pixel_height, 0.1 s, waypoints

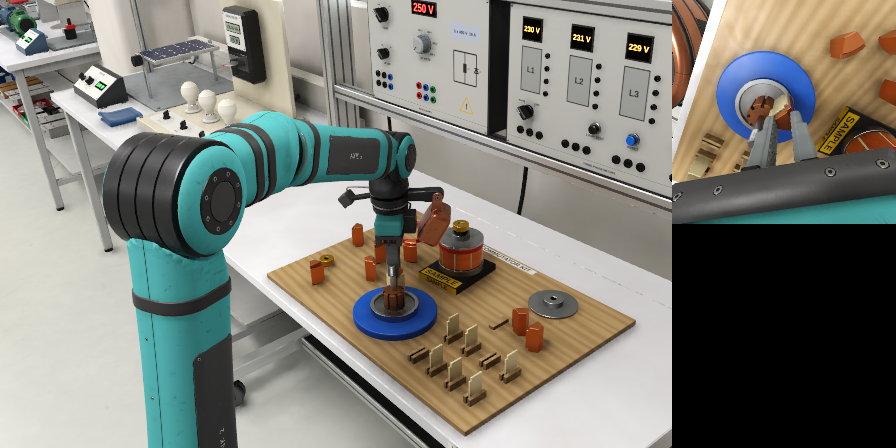R 48 695 1112, 0 100 -2, 17 2 98, 17. Camera 796, -4 47 88, 100 9 0

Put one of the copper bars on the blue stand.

R393267097499500501498
